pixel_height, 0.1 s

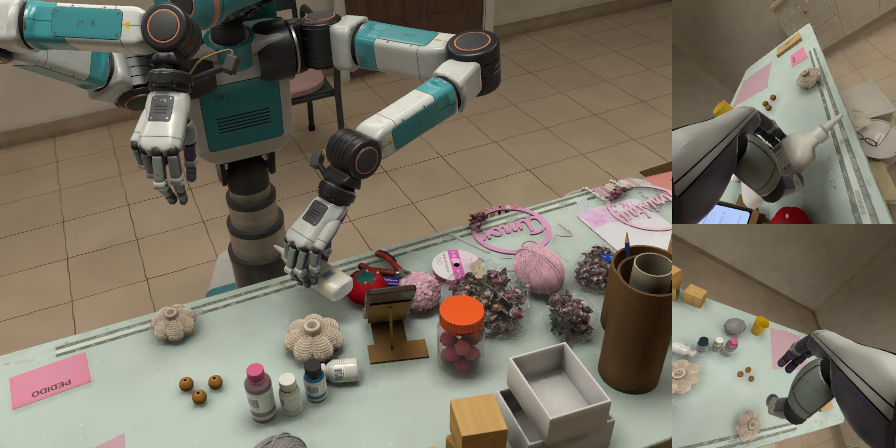R -269 554 885, 1 100 0, -19 1 -98, 42, tips 15 19 122, 24 76 123, 6 76 123, -9 31 79, -18 32 70. L -109 794 966, -3 100 1, 73 1 68, 46, tips 16 -15 122, 21 -76 123, 4 -76 123, -13 -76 119, -27 -72 107. Camera 876, -5 59 81, 100 8 0

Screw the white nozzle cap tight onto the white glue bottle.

R183184322500500500501t499500500i500500500m500500500r500500500l500500500 L309281049499502497485t500467489i499520496m500512497r500504499l500501500
